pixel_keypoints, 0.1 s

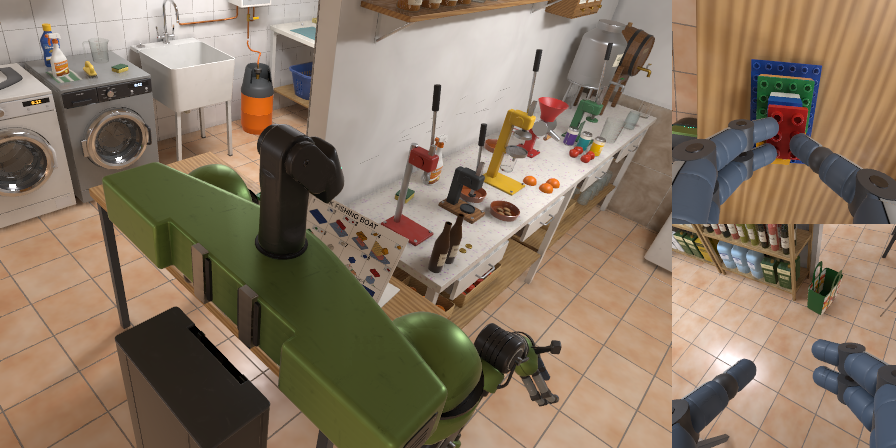R 468 360 1099, 61 71 35, -20 57 -80, 43, tips 0 -30 145, 12 30 146, -12 30 146. L -342 118 1720, -12 81 58, 63 -39 67, 9, tips 0 13 145, 12 -13 147, -12 -13 147. Base. Camera 1259, 12 -81 -58

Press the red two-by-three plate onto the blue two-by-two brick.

R682690500706725498710756502t500500500i500500500m500500500 L402510502403551499399554503t500480490i500517493m500517493 B500500500
